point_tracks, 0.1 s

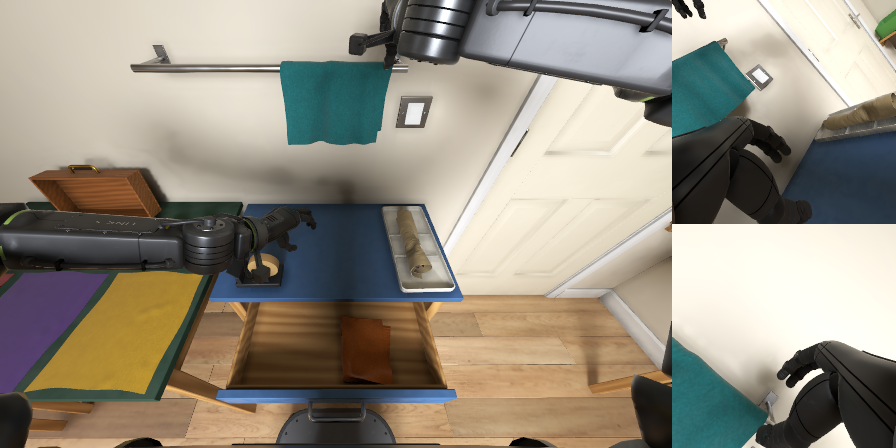R 90 -314 392, 0 -7 100, 0 -100 -7, 50, tips 12 8 104, 20 70 106, 5 70 105, -8 34 56, -18 33 50. L -77 26 504, 28 38 88, -58 80 -16, 50, tips 13 -9 104, 20 -71 106, 5 -71 105, -8 -33 55, -18 -33 50. Base. Head 0 46. Camera 1384, 0 -69 -72
0: (409.1, -28.2, 0.272)
1: (386.0, 64.6, 0.394)
2: (386.7, 22.7, 0.389)
3: (0.012, 0.008, 0.104)
4: (0.020, 0.070, 0.106)
5: (0.005, 0.070, 0.105)
6: (-0.008, 0.034, 0.056)
7: (-0.018, 0.033, 0.050)
10: (272.9, 212.2, 0.398)
11: (291.6, 247.4, 0.498)
12: (310.1, 222.3, 0.509)
13: (0.013, -0.009, 0.104)
14: (0.020, -0.071, 0.106)
15: (0.005, -0.071, 0.105)
16: (-0.008, -0.033, 0.055)
17: (-0.018, -0.033, 0.050)
base: (0.000, 0.000, 0.000)
head: (-0.001, 0.803)

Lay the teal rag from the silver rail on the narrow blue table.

0: (407.8, -26.1, 0.275)
1: (385.2, 65.5, 0.397)
2: (385.9, 23.8, 0.392)
4: (0.020, 0.071, 0.106)
5: (0.005, 0.071, 0.105)
6: (-0.008, 0.033, 0.055)
7: (-0.018, 0.033, 0.049)
10: (265.4, 193.5, 0.386)
11: (288.7, 228.6, 0.493)
12: (303.6, 200.9, 0.501)
13: (0.013, -0.008, 0.104)
16: (-0.008, -0.034, 0.055)
